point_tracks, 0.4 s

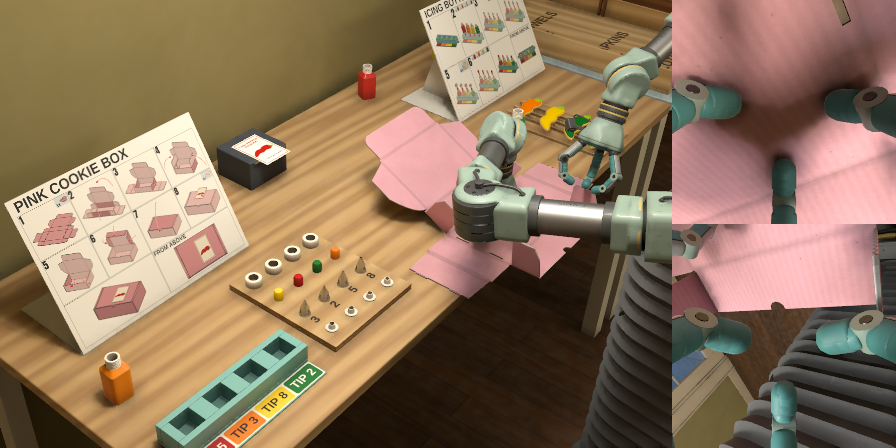R 513 -73 1834, -32 93 20, 94 29 17, 44, tips 0 -30 133, 26 15 133, -26 15 133. L 326 14 1875, 0 80 60, -65 45 -61, 58, tips 0 36 138, 33 -19 139, -32 -19 139. Base. Camera 1123, 1 -81 -59
0: (603.5, 133.0, 1.810)
1: (567.7, 183.1, 1.829)
2: (595.4, 192.2, 1.839)
3: (0.000, -0.030, 0.133)
4: (0.026, 0.015, 0.133)
5: (-0.026, 0.015, 0.133)
10: (494.8, 182.9, 1.803)
11: (478.3, 238.2, 1.851)
12: (498.2, 221.3, 1.899)
13: (0.000, 0.036, 0.138)
14: (0.033, -0.019, 0.139)
15: (-0.032, -0.019, 0.139)
base: (0.000, 0.000, 0.000)

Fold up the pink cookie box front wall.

0: (616.4, 144.9, 1.759)
1: (572.7, 189.2, 1.810)
2: (599.1, 197.3, 1.828)
4: (0.025, 0.014, 0.133)
10: (494.0, 187.5, 1.811)
11: (476.4, 243.6, 1.855)
12: (498.1, 225.3, 1.908)
13: (0.000, 0.035, 0.138)
14: (0.032, -0.024, 0.142)
15: (-0.040, -0.024, 0.143)
